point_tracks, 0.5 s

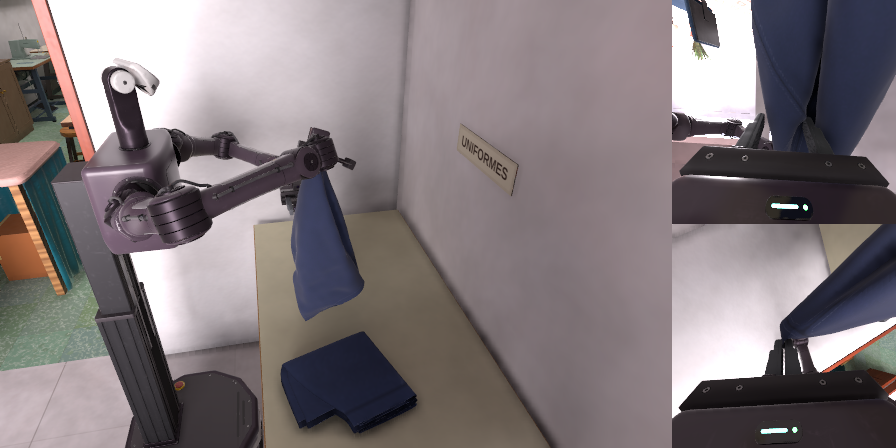R -72 -208 1196, -19 -22 96, -26 95 17, 2. L -104 -45 1320, 21 55 -81, 98 -12 17, 55. Base. Camera 1033, -1 -86 -52
0: (315.2, 150.4, 1.082)
1: (309.9, 143.8, 1.195)
2: (307.9, 151.8, 1.198)
10: (295.8, 189.3, 1.417)
11: (313.2, 207.0, 1.326)
12: (288.8, 209.7, 1.313)
base: (0.000, 0.000, 0.000)

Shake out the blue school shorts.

0: (315.1, 150.3, 1.081)
1: (309.8, 143.9, 1.194)
2: (307.9, 151.3, 1.198)
10: (295.9, 189.3, 1.418)
11: (313.2, 207.0, 1.327)
12: (288.9, 209.8, 1.315)
